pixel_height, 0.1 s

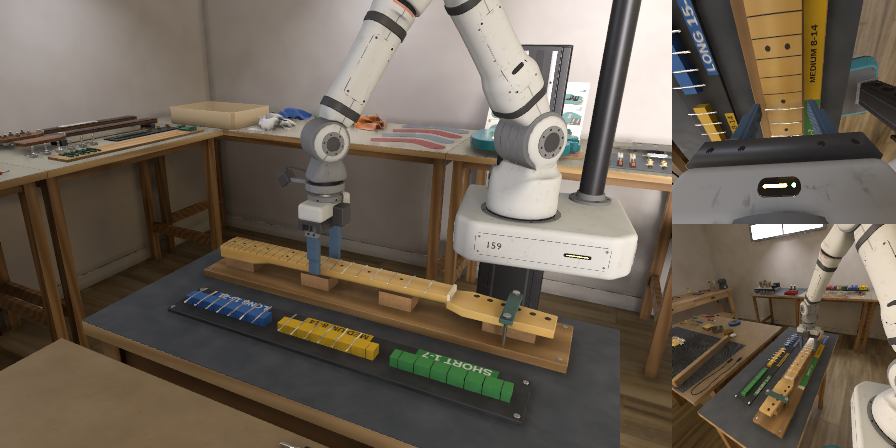R -20 388 849, -1 100 -1, 47 1 88, 66. Base. Camera 456, 0 35 94, 100 0 0

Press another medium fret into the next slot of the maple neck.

R324254077500500500500 B500500500
